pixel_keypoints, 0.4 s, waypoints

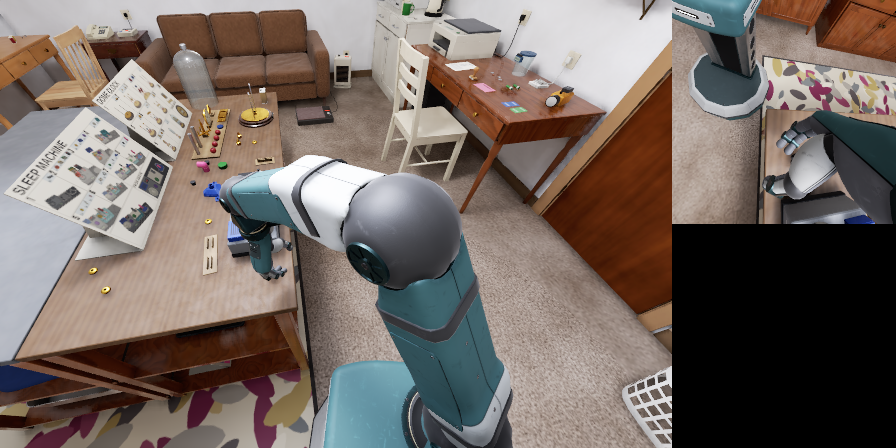R -134 91 666, 35 16 92, -35 93 -3, 44, tips 15 17 124, 24 76 125, 6 76 125. Base. Head 7 50. Camera 653, 0 -65 -76

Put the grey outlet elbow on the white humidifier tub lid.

R416539515439530530441571501t500500500i500500500m500500500 E501500
